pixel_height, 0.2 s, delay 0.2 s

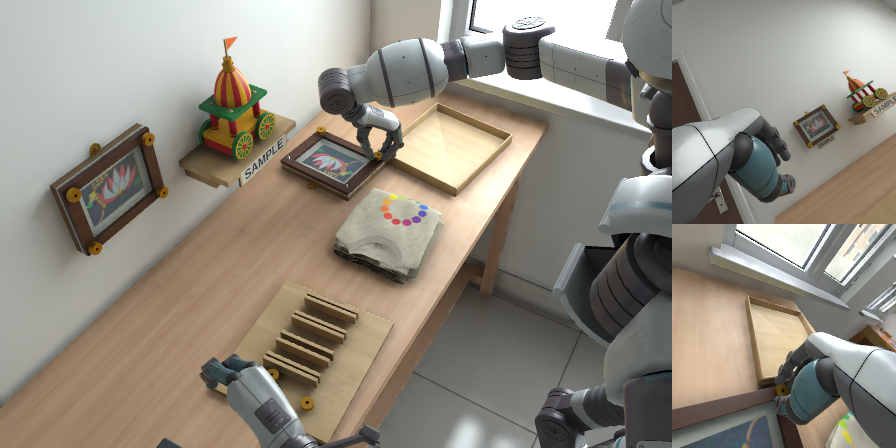R 97 1060 1326, 0 100 0, 97 0 23, 15, tips 22 40 153, 34 76 154, 9 73 154. L -172 865 517, -56 64 53, 46 77 -44, 24, tips 21 -35 153, 30 -80 155, 6 -80 155. Base. Camera 1112, -1 71 71, 100 1 0

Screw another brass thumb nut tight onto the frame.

R378152055500500500485t501507498i499496499m500497499 L229388247500500500499t500500500m500500500 B500500500
